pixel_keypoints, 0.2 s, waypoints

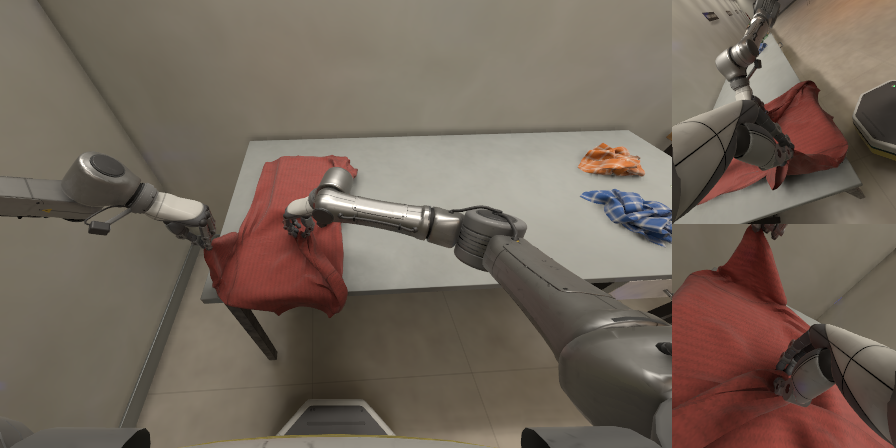R -109 30 783, 0 66 75, -95 -23 20, 12, tips 17 40 131, 24 68 134, 6 70 134, -11 69 131. L -325 47 617, 0 65 76, -98 14 -12, 0, tips 19 -51 133, 24 -61 138, 5 -44 132, -11 -51 132. Base. Head 0 49. Camera 1445, 0 -66 -75

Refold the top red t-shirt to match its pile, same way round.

R460468487470512488457507490t498495502i500501501m500501500r500499500 L345476501363528501372526501t502480491i497524490m501501499r500500500 B499500500 E500500
